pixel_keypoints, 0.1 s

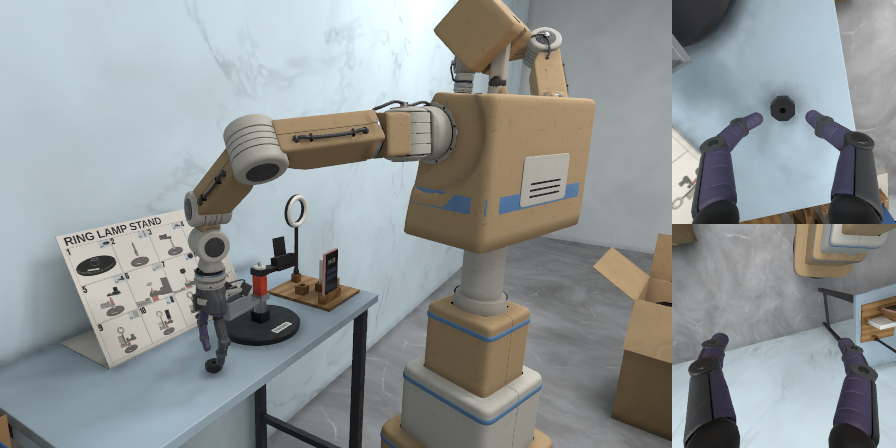R 397 -275 1532, -3 97 25, -77 14 -62, 126, tips 0 -74 146, 0 74 147. L -256 266 983, -2 97 25, 61 21 -76, 50, tips 0 34 146, 0 -33 146. Base. Camera 555, 3 -97 -25

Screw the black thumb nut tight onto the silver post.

R624316500633372500606373500 L376617506385707508372687503t500497499i500505500 B500500500
